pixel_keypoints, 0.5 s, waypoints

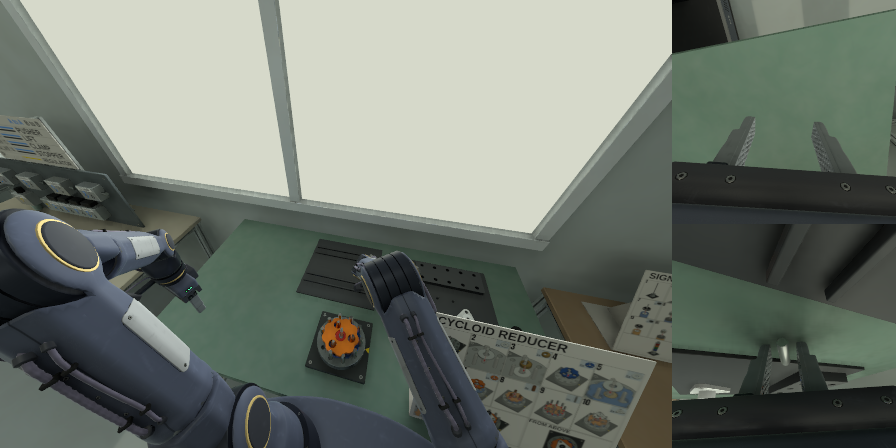R 232 249 855, 63 48 62, -24 -63 74, 26. L -405 220 633, 0 76 65, -87 -32 37, 60. Base. Camera 761, 0 -76 -65

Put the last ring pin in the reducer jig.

R544579497561598508559591486 L337576500 B500500500
